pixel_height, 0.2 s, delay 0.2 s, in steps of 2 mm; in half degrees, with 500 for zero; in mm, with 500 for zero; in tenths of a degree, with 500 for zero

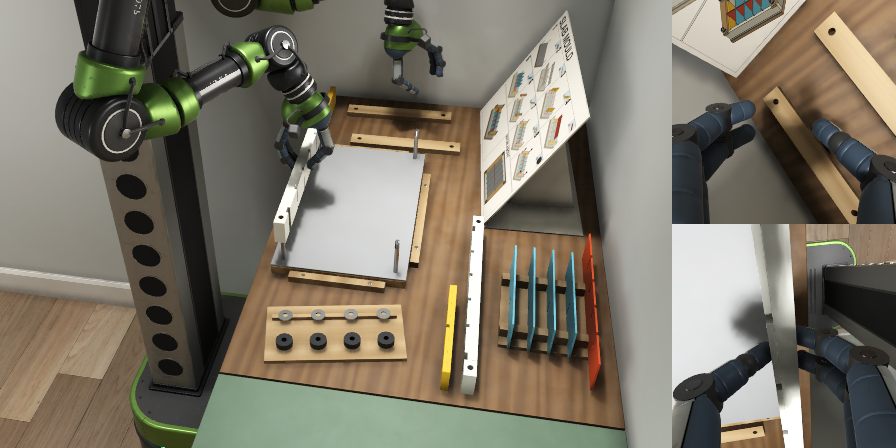R -67 861 1210, -9 100 1, -98 -9 18, 14, tips 0 -16 144, 12 15 146, -12 15 146. L 191 850 1500, 47 88 3, -72 40 -56, 48, tips 0 33 145, 12 -32 147, -12 -32 147. Base. Camera 1833, 0 64 76, 100 0 0

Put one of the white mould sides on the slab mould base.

R302171473500500501486t500522489i500479490m500480491 L423078492500500500501t500500500i500500500m500500500
